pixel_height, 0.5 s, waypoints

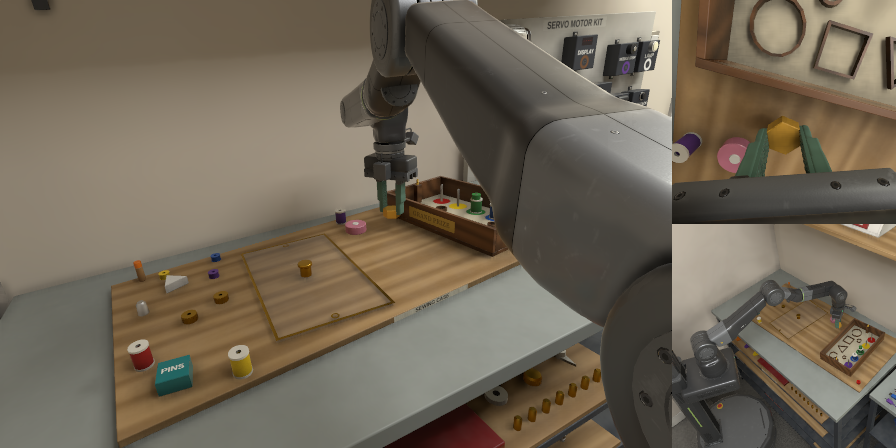R 101 313 841, 0 100 0, 79 0 -62, 33. Base. Camera 381, -3 38 93, 100 9 0

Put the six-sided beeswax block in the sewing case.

R427191112500517500496 B500500500
